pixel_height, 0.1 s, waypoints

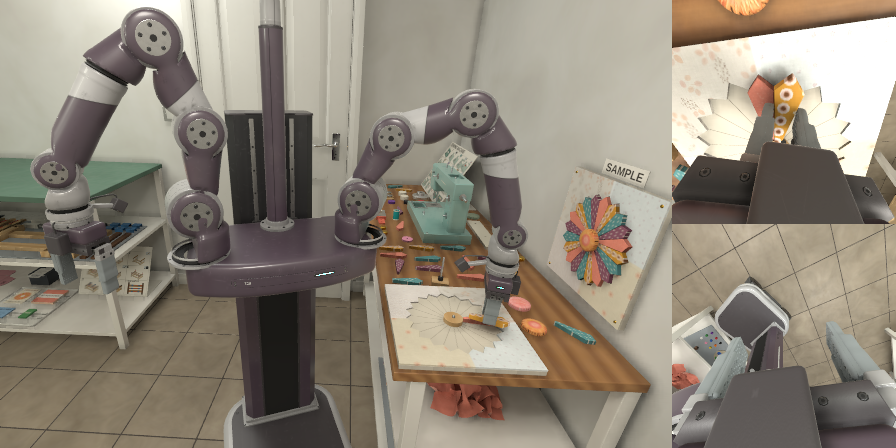R -472 379 593, 0 100 -1, -96 0 28, 94. L 392 523 710, 0 100 0, -33 0 -94, 25. Base. Camera 576, 1 38 92, 100 -3 0

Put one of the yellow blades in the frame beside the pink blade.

R088280196 L487318043500499500493 B500500500
